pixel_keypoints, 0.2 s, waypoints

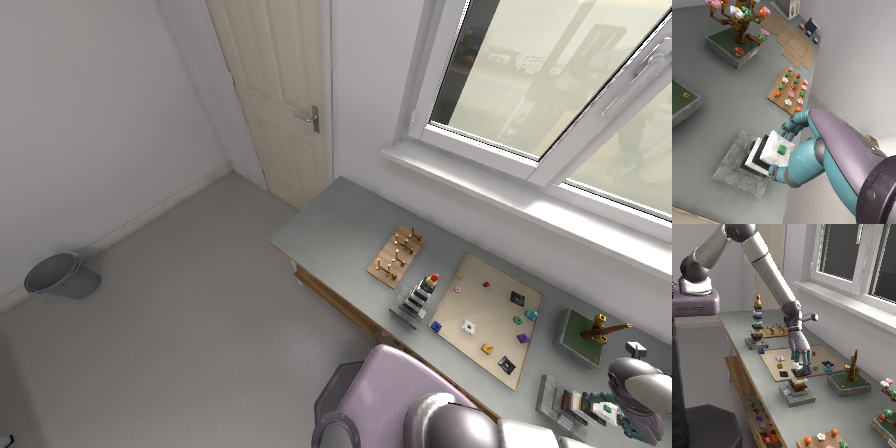R 722 494 595, 0 60 80, 77 51 -38, 45, tips 14 14 124, 23 75 125, 6 75 125, -10 44 56, -22 42 51. Base. Camera 933, 0 -60 -80

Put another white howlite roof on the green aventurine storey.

R820781504755762500781789506t500499500i500501500m500501500r500500500l501500500 B500500500
